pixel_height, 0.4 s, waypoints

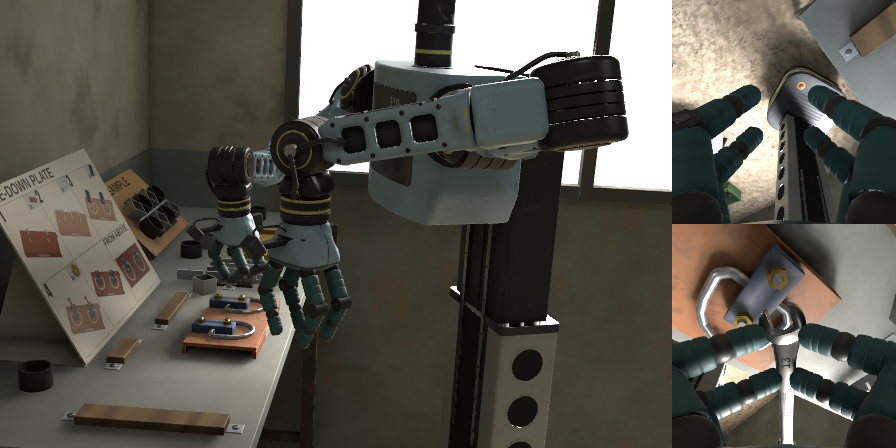R -155 490 1501, 7 99 7, -57 -2 82, 18, tips 19 -18 108, 19 17 108, -19 12 109, -19 -9 108. L -25 375 987, 1 100 -1, -70 1 72, 33, tips 19 25 131, 19 -25 131, -19 -25 131, -19 25 131. Base. Camera 546, 1 24 97, 100 -4 0

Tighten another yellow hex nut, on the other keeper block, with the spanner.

R232286065500442499485t500510493i500486491m500483484r500515485 L300326171500500500501t500500500i500500500m500499500r500500500 B500500500
